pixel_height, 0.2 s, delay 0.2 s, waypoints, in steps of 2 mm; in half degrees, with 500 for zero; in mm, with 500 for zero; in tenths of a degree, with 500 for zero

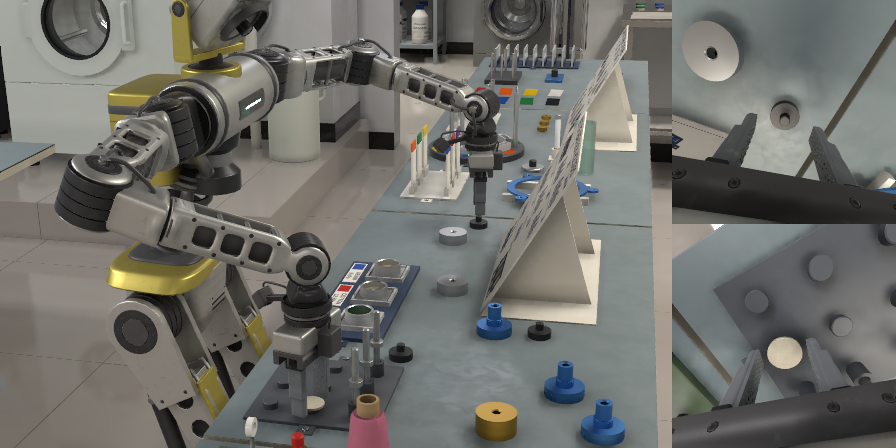R -53 720 1359, 0 100 0, 47 0 88, 50. L 282 696 2151, 0 100 0, 7 0 100, 60. Base. Camera 1567, -1 32 95, 100 2 0

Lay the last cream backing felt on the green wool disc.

R310397424499500499483 L478203435 B500500500
